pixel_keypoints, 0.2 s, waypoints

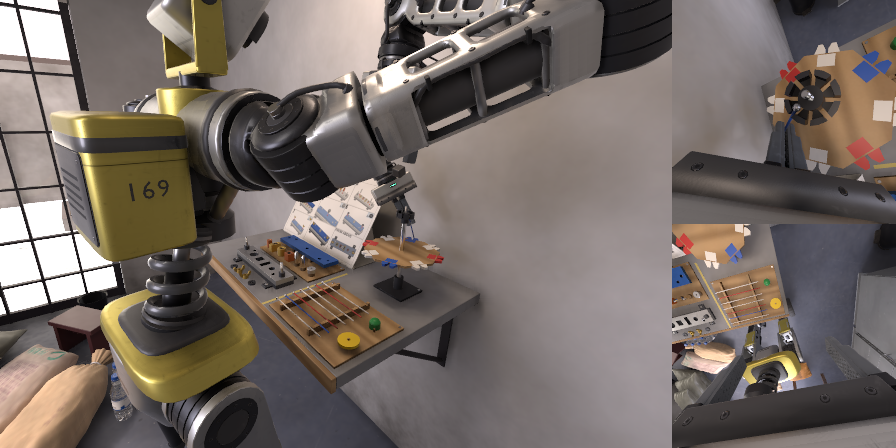R 75 -120 538, -17 96 22, 62 28 -74, 110. L 200 -9 892, 46 88 6, -89 46 4, 2. Base. Camera 454, 3 -95 -32

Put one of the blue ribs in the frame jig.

L552438504569498499573496500 B500500500
